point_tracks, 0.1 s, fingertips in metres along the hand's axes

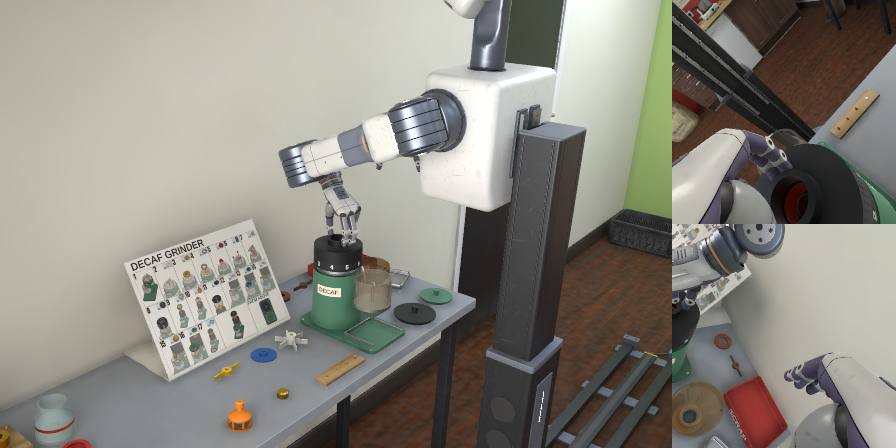R 184 -166 2045, -3 93 36, -99 -8 14, 96, tips 15 -12 123, 21 106 124, 4 106 125, -13 107 122, -28 104 102. L 8 37 1895, -2 93 37, -58 -31 75, 53, tips 16 -12 124, 23 -80 125, 6 -80 125, -10 -43 56, -22 -41 51. Base. Camera 961, 3 -93 -36
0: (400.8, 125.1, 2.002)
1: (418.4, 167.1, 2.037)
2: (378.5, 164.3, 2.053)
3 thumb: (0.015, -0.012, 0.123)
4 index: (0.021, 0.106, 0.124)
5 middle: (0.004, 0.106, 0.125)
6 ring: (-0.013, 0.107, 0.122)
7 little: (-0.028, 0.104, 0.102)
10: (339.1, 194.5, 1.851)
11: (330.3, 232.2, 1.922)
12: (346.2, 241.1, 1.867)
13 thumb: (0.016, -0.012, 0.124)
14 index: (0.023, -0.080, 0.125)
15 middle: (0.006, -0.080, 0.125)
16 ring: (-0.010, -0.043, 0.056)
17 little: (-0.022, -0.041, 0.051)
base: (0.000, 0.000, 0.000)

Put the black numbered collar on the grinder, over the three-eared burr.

0: (401.0, 125.1, 2.003)
1: (418.5, 167.2, 2.037)
2: (378.6, 164.3, 2.053)
10: (339.7, 194.7, 1.852)
11: (337.7, 232.9, 1.922)
12: (339.7, 241.0, 1.868)
13 thumb: (0.015, -0.023, 0.123)
14 index: (0.022, -0.075, 0.125)
15 middle: (0.007, -0.075, 0.124)
16 ring: (-0.010, -0.042, 0.056)
17 little: (-0.021, -0.041, 0.051)
